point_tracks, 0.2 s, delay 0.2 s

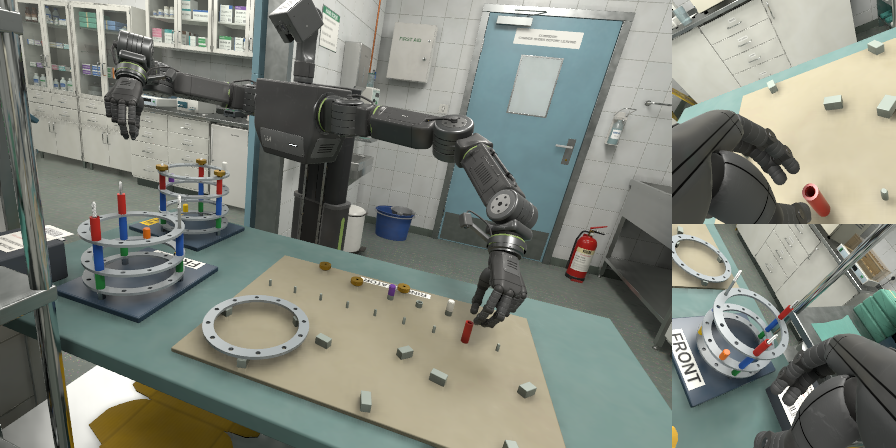R -453 -203 839, -13 94 33, 18 35 -92, 30, tips 12 18 105, 20 61 105, 6 60 105, -8 34 55, -18 33 50. L 251 159 663, -38 87 30, -2 -33 94, 23, tips 12 -22 104, 20 -57 106, 5 -57 105, -8 -33 55, -18 -33 50. Base. Camera 400, 13 -94 -33
0: (128.7, 74.5, 0.799)
1: (134.9, 130.5, 0.862)
2: (127.9, 133.3, 0.816)
3: (0.012, 0.018, 0.105)
4: (0.020, 0.061, 0.105)
5: (0.006, 0.060, 0.105)
6: (-0.008, 0.034, 0.055)
7: (-0.018, 0.033, 0.050)
10: (513.4, 255.3, 0.627)
11: (473.3, 306.6, 0.683)
12: (482.4, 320.1, 0.643)
13: (0.012, -0.022, 0.104)
14: (0.020, -0.057, 0.106)
15: (0.005, -0.057, 0.105)
16: (-0.008, -0.033, 0.055)
17: (-0.018, -0.033, 0.050)
base: (0.000, 0.000, 0.000)

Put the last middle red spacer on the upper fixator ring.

0: (128.8, 74.5, 0.800)
1: (135.0, 130.5, 0.862)
2: (128.0, 133.3, 0.816)
3: (0.012, 0.019, 0.105)
4: (0.019, 0.060, 0.106)
10: (511.9, 255.1, 0.627)
11: (472.0, 306.4, 0.684)
12: (481.0, 319.9, 0.643)
13: (0.012, -0.022, 0.105)
